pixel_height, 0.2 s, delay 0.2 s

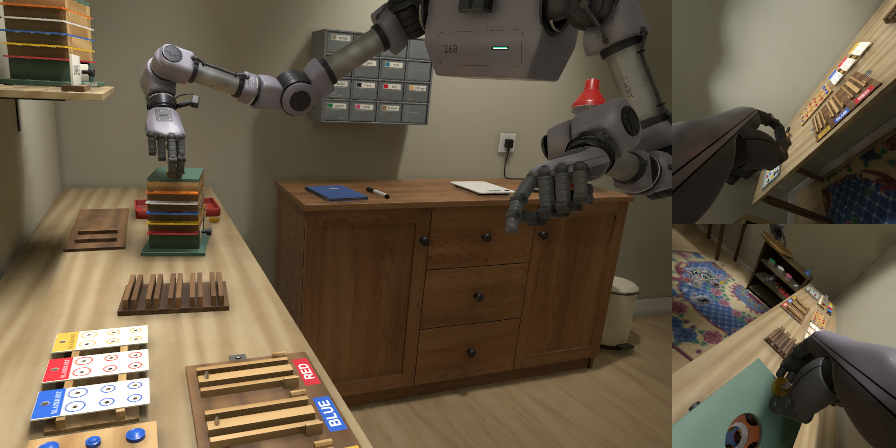R -349 206 1170, 0 100 0, 42 0 -91, 25, tips 15 26 125, 22 66 125, 5 67 125, -11 40 66, -27 37 59. L 283 176 646, -10 85 -51, 83 36 44, 0, tips 32 -78 94, 26 -110 121, 5 -40 64, -11 -38 59, -27 -36 54. Base. Camera 396, 1 26 97, 100 -5 0

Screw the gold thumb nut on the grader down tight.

R174170190500546500482t502518495i500494498m500491497r500500497l500500497 L550238221t500500500i500501500m500500501r500500500l500500500 B500500500
